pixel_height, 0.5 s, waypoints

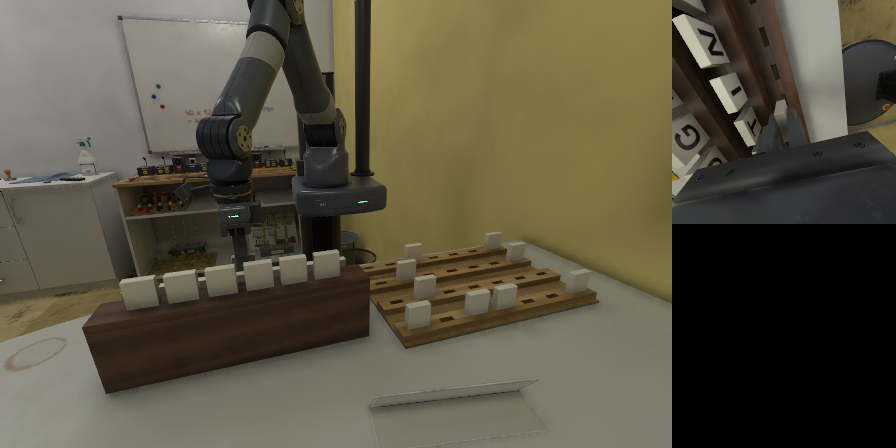R -182 246 510, 0 100 0, -27 0 96, 12. Base. Camera 359, -1 32 95, 100 3 0

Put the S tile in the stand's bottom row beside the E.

R244282068500500500488
